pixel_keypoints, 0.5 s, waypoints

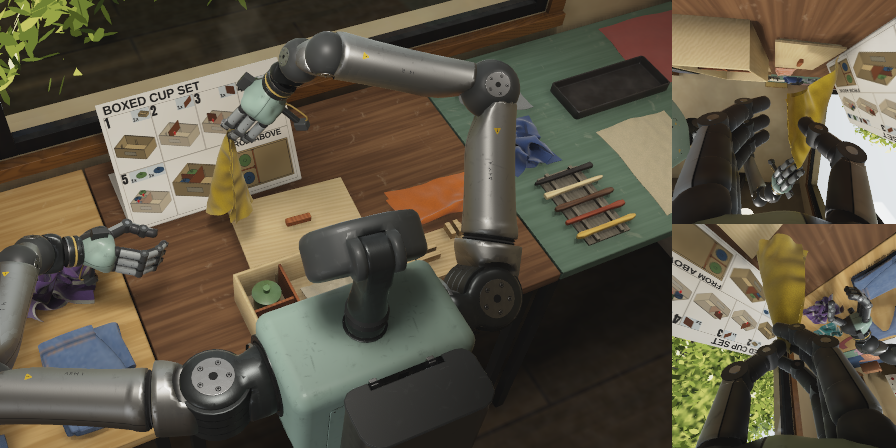R -192 -184 1644, -56 43 71, -24 73 -63, 0, tips 0 -6 145, 23 -3 145, 0 10 150, -23 -3 145. L -365 38 1704, 84 -9 53, -41 -73 54, 32, tips 0 26 145, 23 -24 147, 0 -24 147, -23 -24 147. Base. Camera 1554, 5 -62 -78

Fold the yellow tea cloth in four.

R426307495403358498399368497t500508497i500501500m500488495r500500500 L259536500t500500500i500500500r500500500 B500500500
